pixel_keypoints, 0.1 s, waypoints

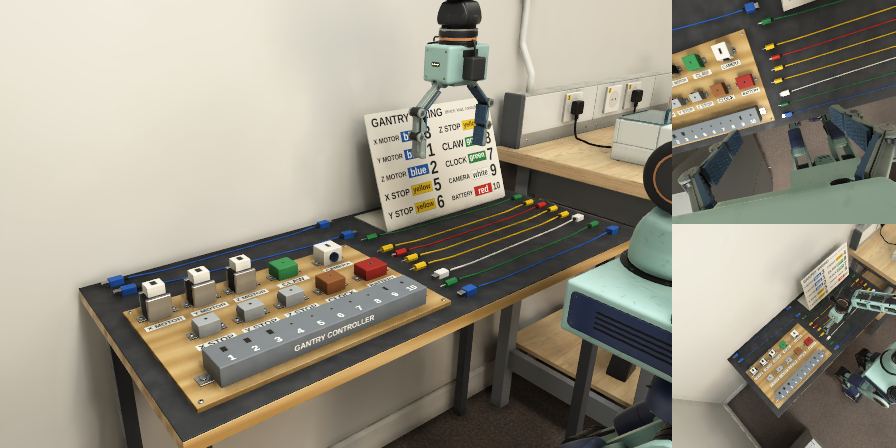R 202 -130 1026, 0 93 37, 82 -22 54, 138. Base. Camera 514, -1 -93 -37

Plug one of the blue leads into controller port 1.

R617287500579400500642380500 B500528499
